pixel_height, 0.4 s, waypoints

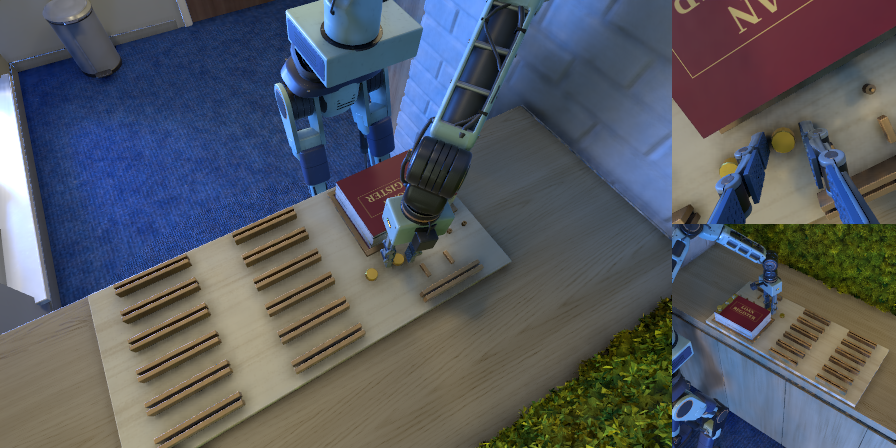R 146 644 290, 0 100 0, 97 0 24, 36. Base. Camera 687, 2 87 49, 100 -3 0

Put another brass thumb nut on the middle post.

R399255043500500500464
